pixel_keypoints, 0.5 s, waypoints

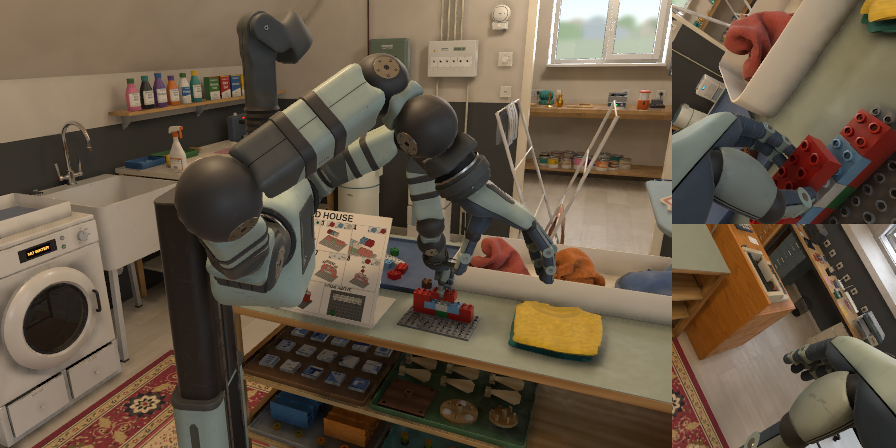R 203 55 648, 2 95 31, 99 2 -12, 81, tips 13 -10 103, 18 89 104, 3 90 105, -11 90 102. L 292 182 1420, 0 94 33, -48 29 -83, 27, tips 13 -19 104, 20 -58 105, 6 -58 105, -8 -36 46. Base. Camera 701, -2 -95 -31

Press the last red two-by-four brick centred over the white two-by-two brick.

R670422501621563501704566501 L608543503604607507608601498t502481495i499509498m499509496r500500500 B500500500
